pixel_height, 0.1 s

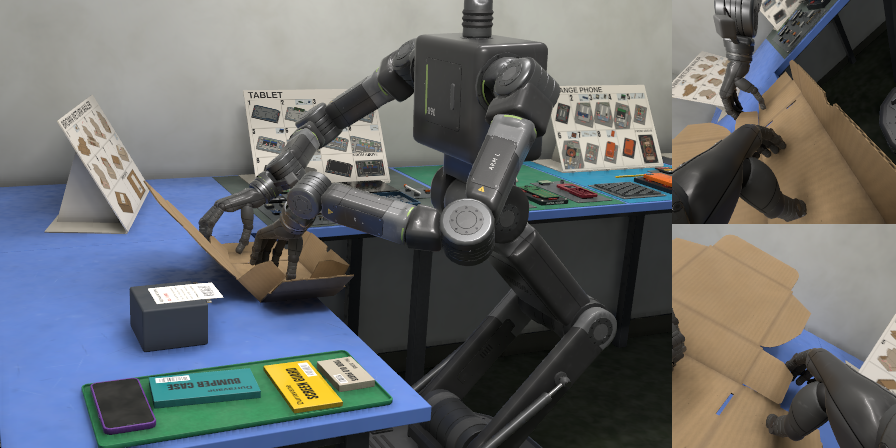R -221 594 1870, -20 93 -30, -89 -30 -34, 58, tips 15 12 124, 21 85 125, 4 84 125, -12 85 122, -27 87 109. L -91 605 1711, -13 99 -5, 44 1 -90, 77, tips 15 0 124, 21 -91 125, 4 -92 125, -12 -93 122, -28 -94 108. Base. Camera 623, 1 28 96, 100 -4 0

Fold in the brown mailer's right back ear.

R238237047500501500502t501498500i500498500m500500500r500500500l500500501 L279281004500500499498t500496500i501498500m500500500r500500500l500500500 B500500500
